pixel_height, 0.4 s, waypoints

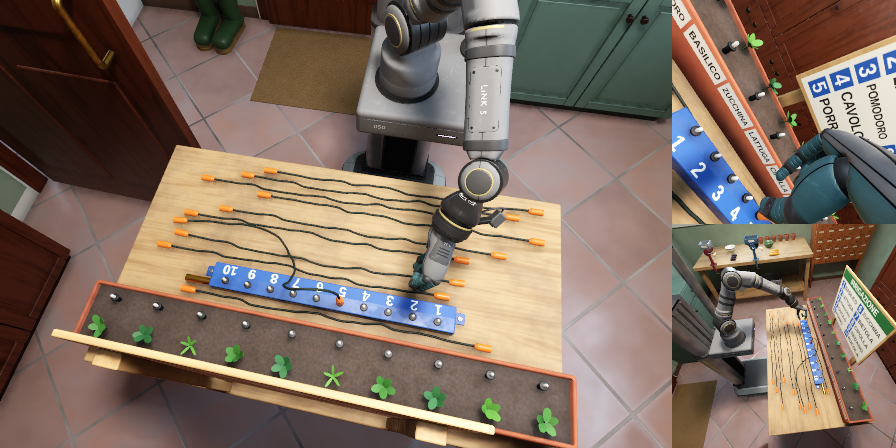R 111 731 231, -36 93 7, -28 -4 -96, 12, tips 13 22 104, 13 57 105, 6 37 62. Base. Camera 892, -4 91 42, 100 4 0

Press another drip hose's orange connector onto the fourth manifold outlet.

R435264141491495454499t500500500i500500500m500500500 B500500500
